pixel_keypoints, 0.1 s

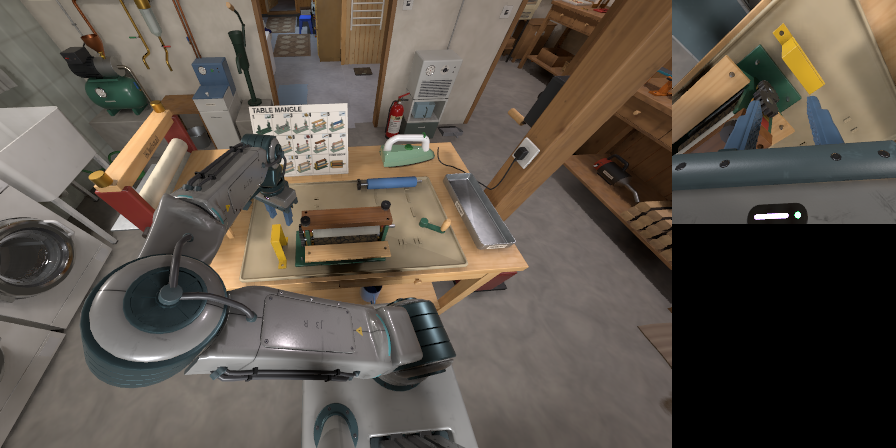R -160 -19 651, -1 59 81, -88 -39 27, 47. Base. Camera 741, 0 -59 -81

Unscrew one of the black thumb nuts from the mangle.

R440442490453496484443478498
